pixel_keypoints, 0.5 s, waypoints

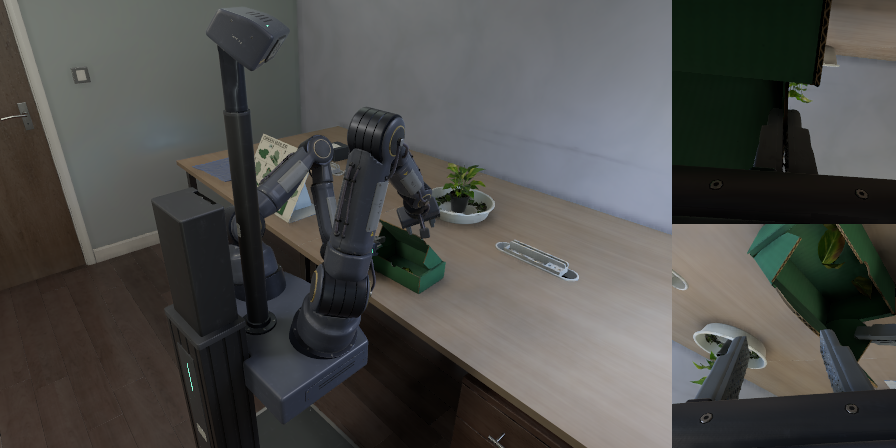R 254 8 1309, 24 41 88, -94 32 11, 58. L 154 52 1506, 71 -15 69, -69 -32 65, 2. Base. Camera 848, 0 -89 -46

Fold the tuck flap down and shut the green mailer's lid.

R563444575573479565554496542 L520530501542520498545521503 B500500500
